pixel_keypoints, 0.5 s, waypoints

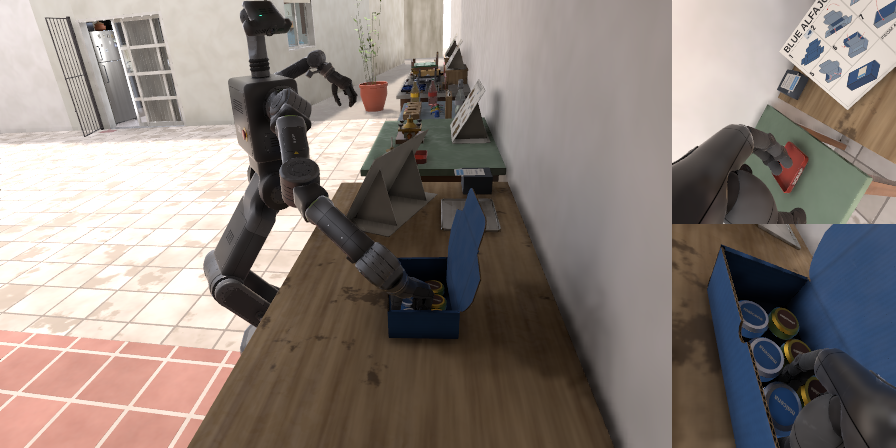R 174 220 1023, 9 90 42, 78 -32 53, 56, tips 15 15 125, 24 87 125, 6 85 125, -10 43 56, -22 42 51. L 41 -531 1902, 22 77 60, -85 -15 51, 44, tips 15 -17 124, 23 -76 125, 6 -76 125, -10 -40 67, -21 -39 59. Base. Camera 664, -8 -90 -42

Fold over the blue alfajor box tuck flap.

R571565495560643493584620497t500494500i500499500m500503500r500498509l501498506 L502279500503319499513319502t500500500i500500500m500500500r500500501l499500499 B499500500
